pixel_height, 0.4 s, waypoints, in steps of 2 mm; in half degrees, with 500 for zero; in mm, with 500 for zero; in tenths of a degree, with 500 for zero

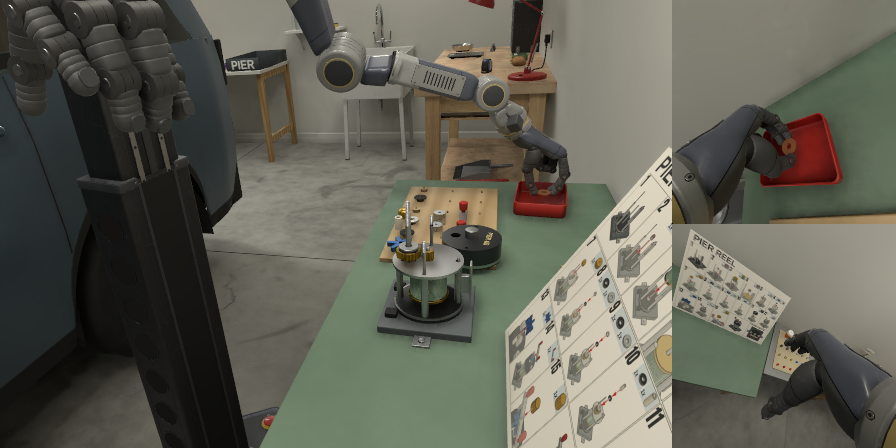R -142 40 285, 0 100 0, 88 0 -47, 96, tips 15 -12 123, 21 106 124, 4 106 125, -13 107 122, -28 104 102. L 406 402 976, 2 100 0, -100 2 9, 21, tips 15 -29 124, 23 -65 125, 7 -63 125, -10 -41 62, -22 -40 56. Base. Camera 1288, -3 42 91, 100 8 0

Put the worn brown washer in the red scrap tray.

R092097624500500500500 L542194436500500500485t501495499i499504499m499500500r500500500l500500500 B500500500
